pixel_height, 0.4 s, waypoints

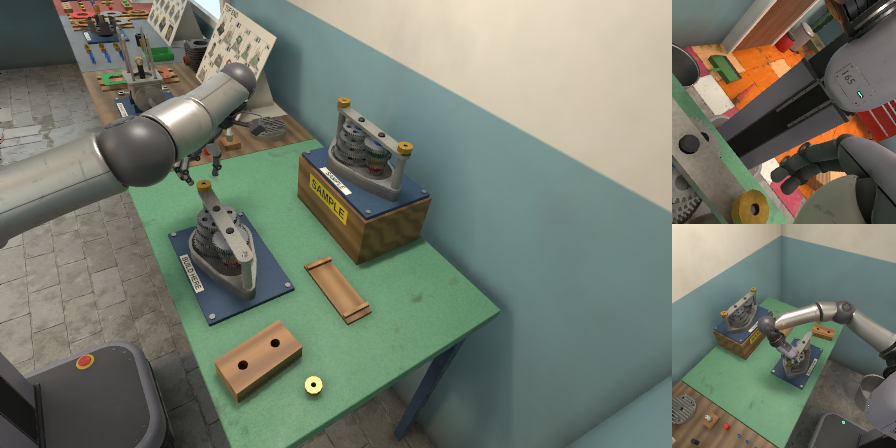R -230 475 649, -1 100 1, -81 0 -58, 41, tips 13 13 104, 20 66 105, 6 66 105, -8 34 56. Base. Camera 636, 7 67 74, 99 -10 0

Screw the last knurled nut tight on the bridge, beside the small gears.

R201172167499396498501t500500500i500500500m500500500r500500500 B499500500
